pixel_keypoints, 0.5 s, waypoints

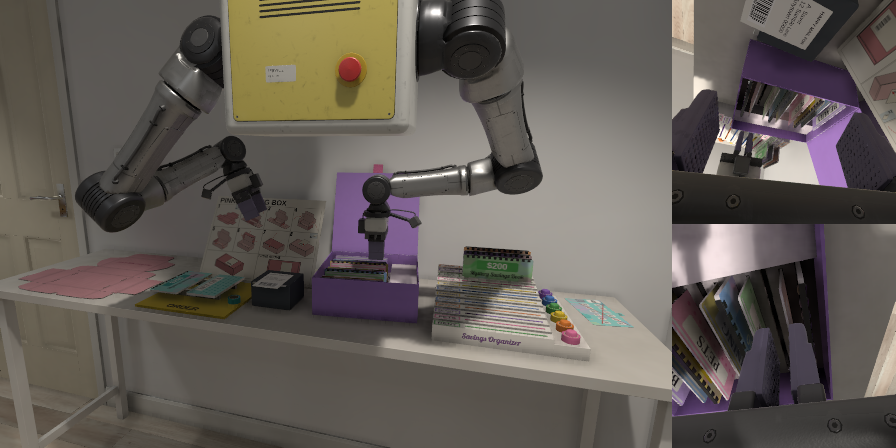R 108 80 1040, 0 98 20, -20 19 -96, 12. L -222 -36 1080, 39 91 17, 3 -20 98, 94. Base. Camera 1253, 0 -98 -20

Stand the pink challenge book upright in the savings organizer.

R515495498515559498514564498 L401419500 B500500500
